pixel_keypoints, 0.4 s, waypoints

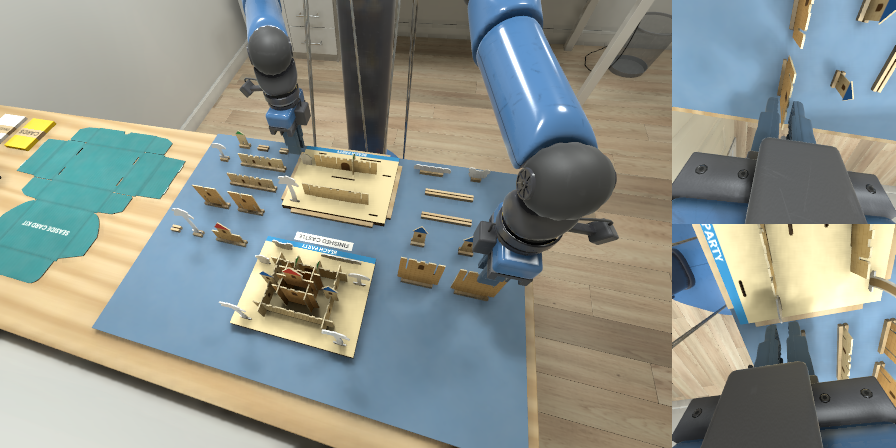R -93 -183 729, 9 52 85, -27 83 -48, 12. L 243 75 492, 9 52 85, 27 -83 48, 15. Base. Camera 1421, -9 -52 -85

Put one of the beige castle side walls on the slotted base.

R405320521426375520419392516 L682514500 B500500500
